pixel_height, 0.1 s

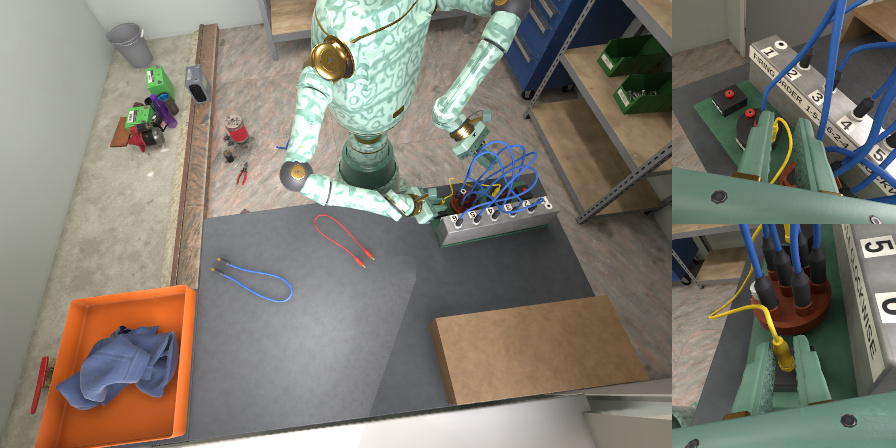R 269 958 544, 79 54 30, 36 0 -93, 18. L 407 846 616, 67 51 -53, -62 0 -79, 18. Base. Camera 1028, -6 89 45, 100 7 0

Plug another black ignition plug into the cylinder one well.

R437205074 L488161182 B500500500
